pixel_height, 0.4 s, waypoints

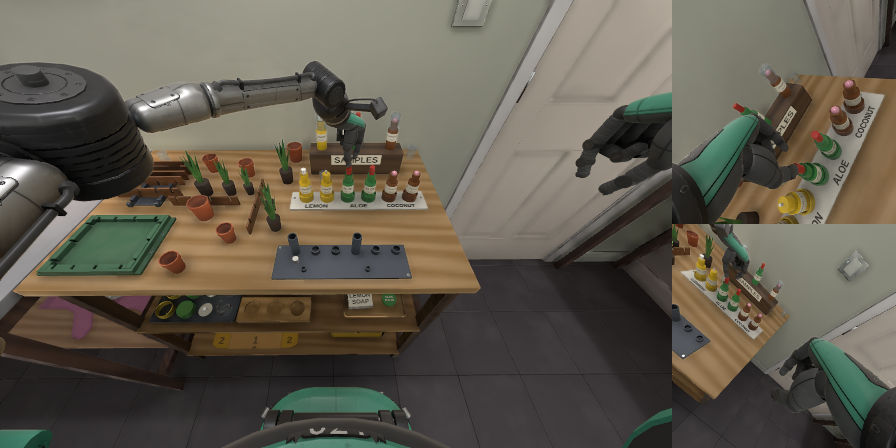R 370 193 259, 0 100 0, -18 0 98, 10, tips 15 29 125, 15 65 125, 6 43 74, -10 40 66, -21 39 59. L 42 330 525, 0 100 -1, -49 -1 -87, 13, tips 17 -26 125, 15 -65 125, 7 -43 74, -10 -40 66, -21 -39 59. Base. Head 0 42. Camera 464, 0 75 66, 100 0 0

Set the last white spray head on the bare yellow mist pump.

R598176271500500500499t500500500i500499500m501500499r500499500l500500500 L351157136501500500498t499498499i499500500m500500500r500500500l500500500 B500500500
